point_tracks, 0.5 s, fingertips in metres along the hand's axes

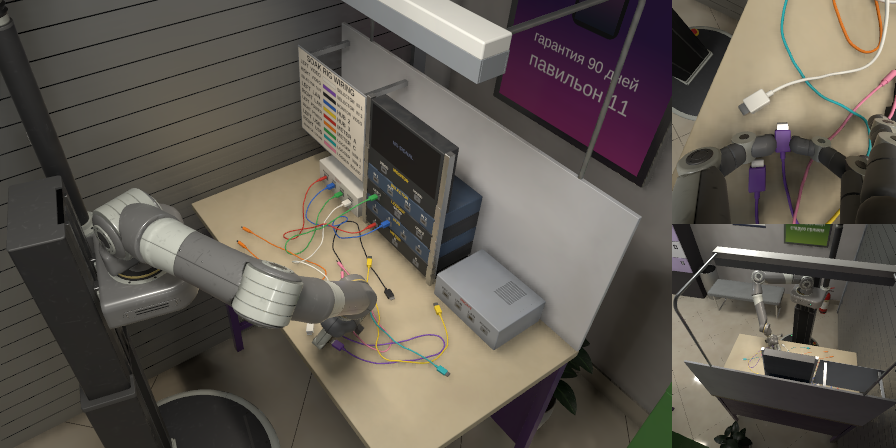R -10 285 1637, -19 42 89, 63 -64 44, 14, tips 0 -21 156, 30 112 167, 0 17 159, -30 112 167. Camera 1338, 0 -73 -69
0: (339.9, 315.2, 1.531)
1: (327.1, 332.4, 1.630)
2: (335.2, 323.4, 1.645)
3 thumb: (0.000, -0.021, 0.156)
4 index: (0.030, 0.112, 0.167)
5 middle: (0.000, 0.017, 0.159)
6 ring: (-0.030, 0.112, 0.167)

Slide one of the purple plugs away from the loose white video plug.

0: (343.3, 299.7, 1.552)
1: (330.8, 316.6, 1.652)
2: (334.8, 311.2, 1.661)
3 thumb: (0.000, -0.017, 0.156)
4 index: (0.030, 0.102, 0.173)
5 middle: (0.000, 0.011, 0.159)
6 ring: (-0.030, 0.102, 0.172)
